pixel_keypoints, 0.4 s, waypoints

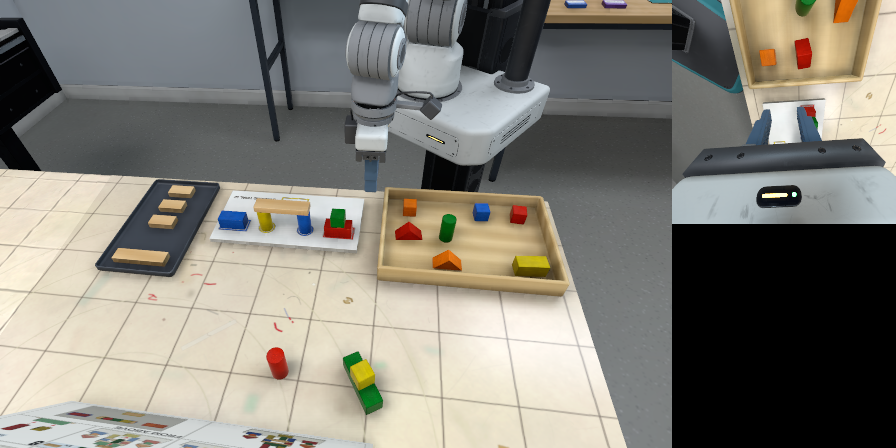R 63 -84 726, 4 70 71, -13 71 -69, 37. Base. Camera 566, -4 -71 -71

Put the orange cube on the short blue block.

R578360548572429541572459544 B500500500
